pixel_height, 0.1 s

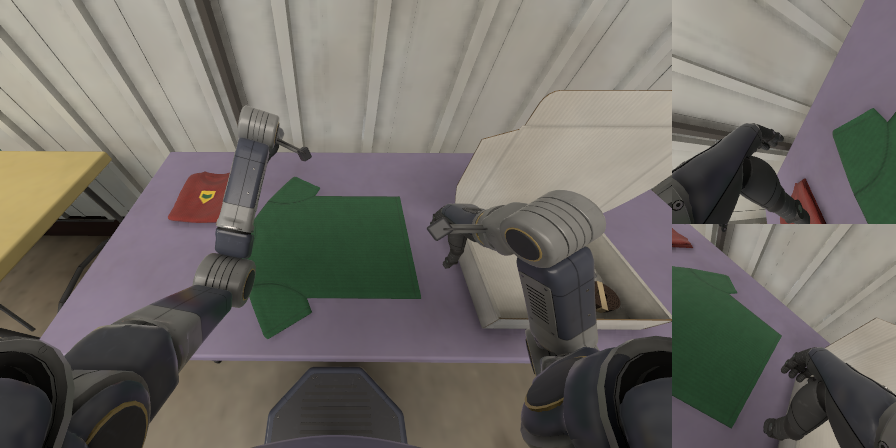R 220 423 273, 0 100 0, 0 0 100, 70, tips 15 5 125, 21 89 126, 4 89 125, -12 89 122, -28 91 109. L -197 433 585, -42 88 21, -22 12 -97, 96, tips 15 12 123, 21 -106 124, 4 -106 125, -13 -107 122, -28 -104 102. Base. Camera 611, 0 79 61, 100 0 0

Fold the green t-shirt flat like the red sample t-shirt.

R441244188500500500501i500500500m500500500r500500500l500500500 L278159152494495480500
